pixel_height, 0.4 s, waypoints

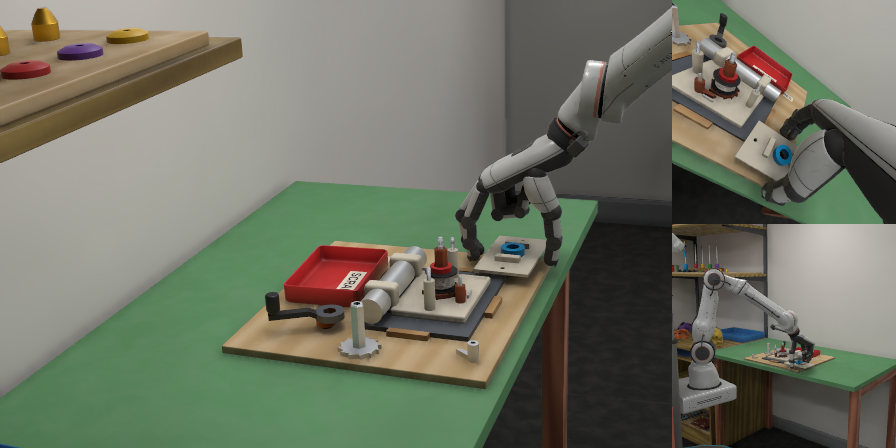R 243 620 1541, 0 100 -1, -91 0 40, 100, tips 22 5 177, 34 127 178, 9 127 178, -14 57 90, -31 57 81. Base. Camera 659, -2 34 94, 100 6 0

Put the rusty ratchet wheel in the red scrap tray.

R511240054500500500501t500499500i500500500m500500500r500500504l501500503 B500500500
